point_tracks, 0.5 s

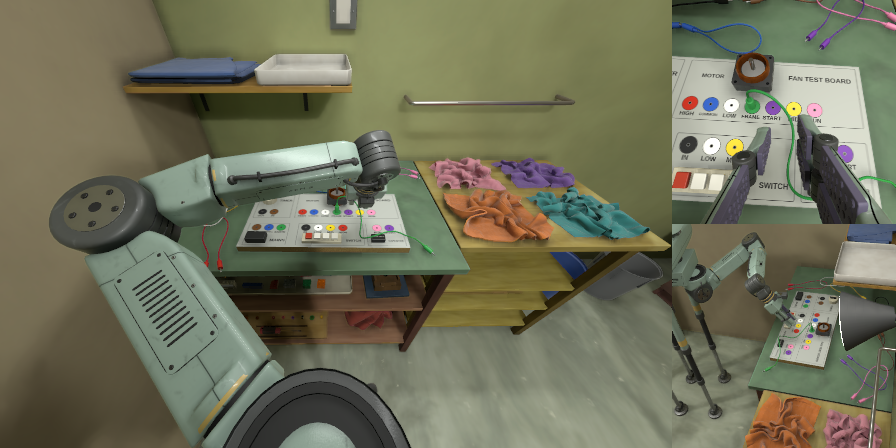R 63 -66 612, -1 16 99, 100 -4 2, 26. Base. Camera 511, 0 -73 -69
0: (364.0, 184.1, 0.494)
1: (349.5, 199.2, 0.612)
2: (366.4, 198.5, 0.612)
base: (0.000, 0.000, 0.000)

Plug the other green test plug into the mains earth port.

0: (423.8, 185.3, 0.515)
1: (398.9, 219.0, 0.605)
2: (412.6, 214.3, 0.619)
